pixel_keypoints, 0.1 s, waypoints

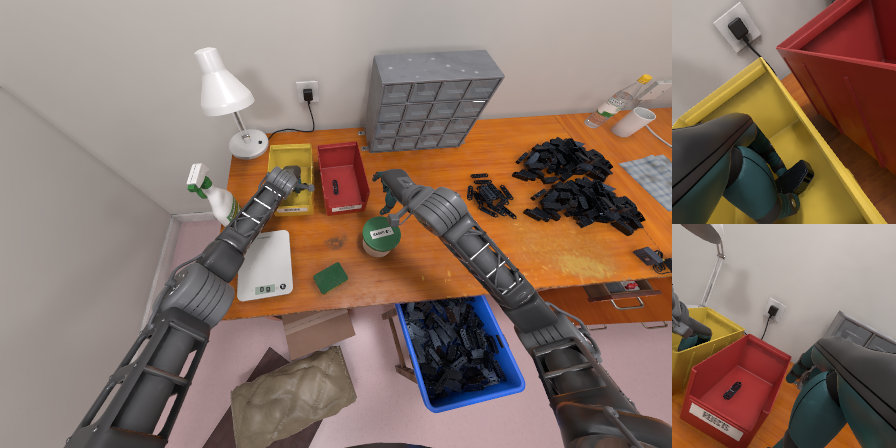R 122 -83 632, -23 21 95, -19 -97 16, 58, tips 15 -3 124, 15 97 125, 6 43 75, -10 41 66. L -143 -142 857, 1 37 93, 5 93 -37, 7, tips 15 -31 124, 15 -62 125, 6 -44 67, -10 -42 60. Base. Head -9 63. Camera 1474, 0 -45 -89

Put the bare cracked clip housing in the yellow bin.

R563429500545477499539434501t500500500i500501500m500500500r500500499 L456417510462448511462443506t501495498i500503500m501500499r500500500 B500500500 E503500
